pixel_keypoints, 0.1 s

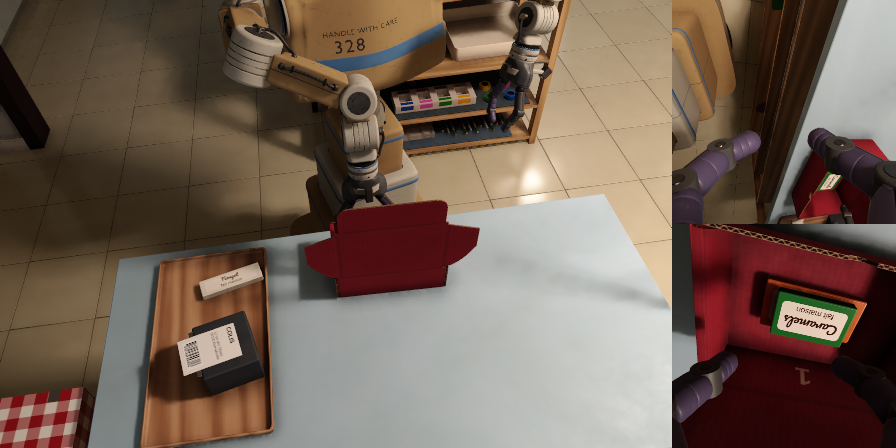R 68 16 1208, 9 79 60, 97 -21 13, 68, tips 0 -42 146, 0 42 146. L 380 -240 1319, -18 83 52, 33 55 -76, 34, tips 0 25 146, 0 -25 147. Base. Camera 1054, -7 -64 -76

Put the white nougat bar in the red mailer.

R511444497498522495532504503t500498500i500490500 L679271500t500500500i500500500 B500500500
